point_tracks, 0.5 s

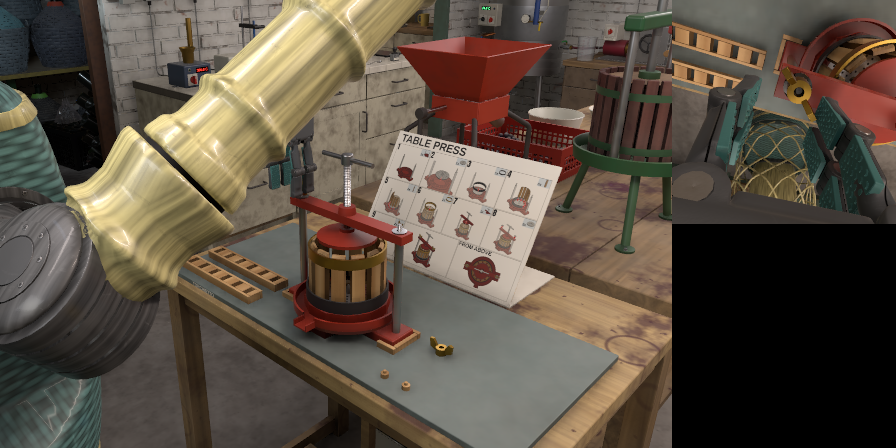R -85 -80 1191, 0 92 40, 71 28 -65, 50. Base. Camera 652, 0 -92 -39
0: (288.1, 118.6, 1.143)
1: (278.2, 176.4, 1.214)
2: (302.5, 185.1, 1.168)
base: (0.000, 0.000, 0.000)

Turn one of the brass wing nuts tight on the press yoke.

0: (270.2, 115.2, 1.171)
1: (261.3, 172.0, 1.241)
2: (284.5, 180.3, 1.195)
